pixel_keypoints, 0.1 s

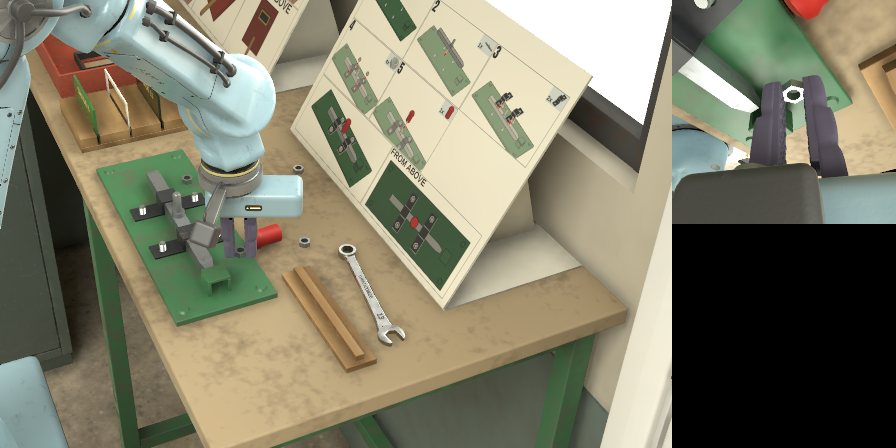R -116 25 1146, -1 80 60, 100 1 1, 12. Camera 1667, 2 -80 -60

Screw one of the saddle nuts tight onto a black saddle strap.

R386375507383509505400505508
